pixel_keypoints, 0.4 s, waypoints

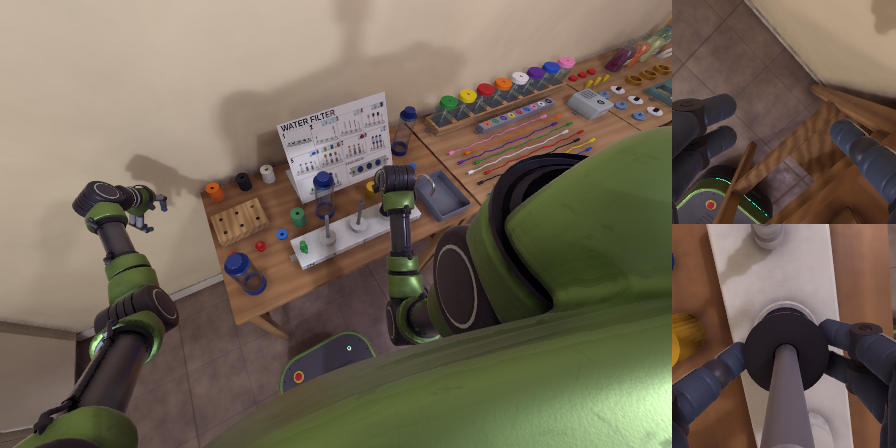R 181 -74 877, 23 43 87, 37 79 -49, 41, tips 0 -29 145, 12 29 146, -12 29 146. L -608 -22 856, -23 41 88, 38 -80 47, 61, tips 0 39 146, 12 -38 146, -12 -39 146. Base. Camera 830, 0 -50 -87

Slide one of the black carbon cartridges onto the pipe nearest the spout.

R553422452550444461560468453t500496500i500504500m500504500 L304463500329473503310505497t500500500i500500500m500500500 B500500500
